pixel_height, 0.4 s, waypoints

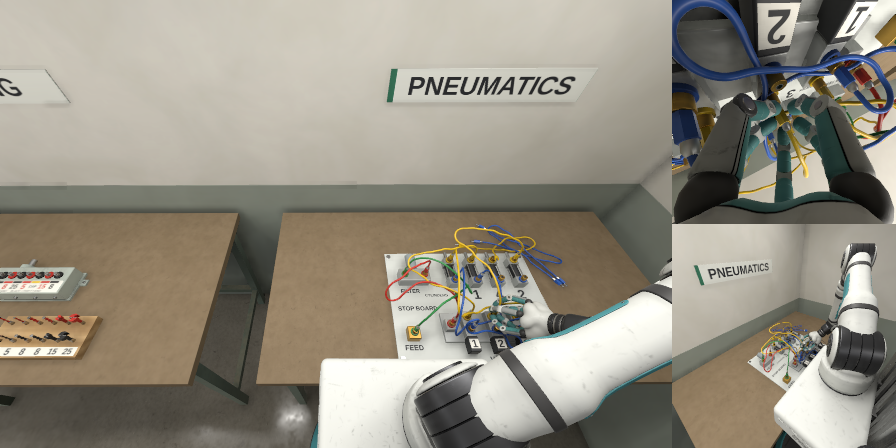R 502 842 343, -47 72 51, -44 -69 57, 24, tips 0 -19 146, 19 -6 146, 12 17 146, -12 16 147, -17 -5 145. Base. Camera 933, 0 77 64, 100 0 0

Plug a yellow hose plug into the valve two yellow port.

R497312088481500483502t500497502i500500500m500500500r499500500l494497502 B500500500
